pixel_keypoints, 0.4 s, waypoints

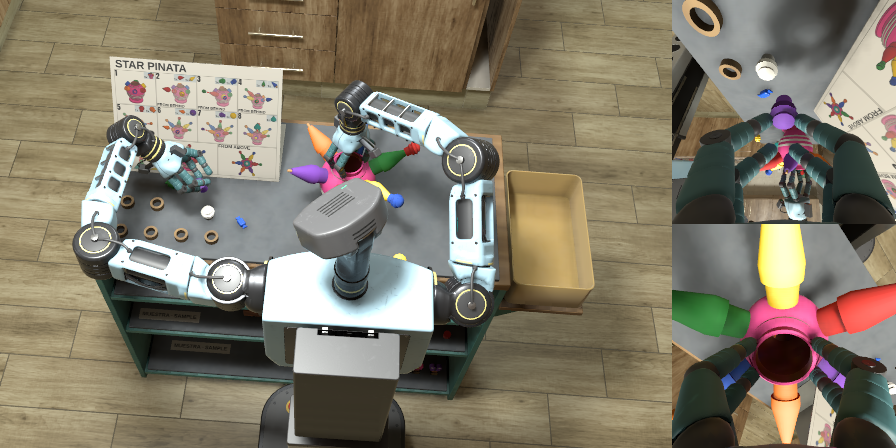R 32 -151 1891, -4 52 85, -74 56 -38, 54, tips 19 -35 131, 19 36 131, -19 35 131, -19 -35 131. L -323 -109 1892, 65 42 63, 3 -85 53, 20, tips 18 18 130, 19 -19 131, -19 -15 129, -19 13 129. Base. Camera 2566, 4 -52 -85

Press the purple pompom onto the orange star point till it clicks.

R515357499515390500510419498t500512498i500482497m500481497r500519497 L337369504386390486384402490t500497499i500505499m500500500r500499500 B500500500
